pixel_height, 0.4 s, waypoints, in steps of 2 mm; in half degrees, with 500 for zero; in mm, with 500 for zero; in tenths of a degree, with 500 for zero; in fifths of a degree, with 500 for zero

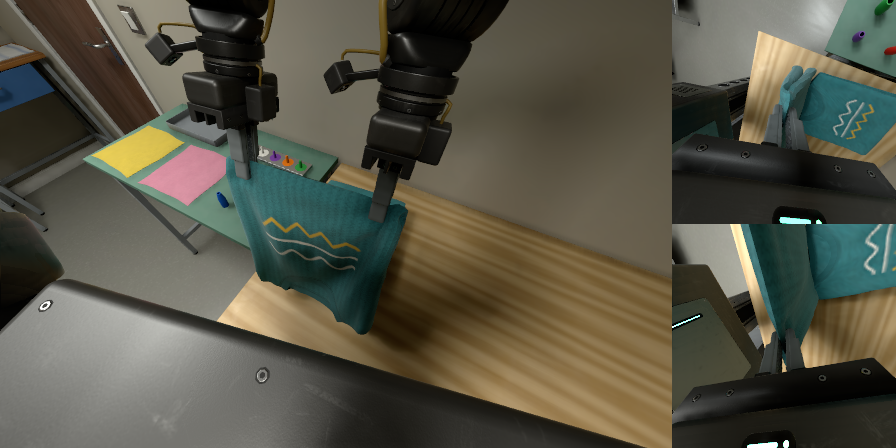R 57 234 192, -12 96 -27, 37 29 88, 7. L -133 235 270, -12 95 -27, 37 30 88, 7. Base. Head 14 54. Camera 1428, 0 81 58, 100 0 0

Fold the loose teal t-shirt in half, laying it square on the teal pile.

R378216582500500500498 L255178581500500500498 B500500500
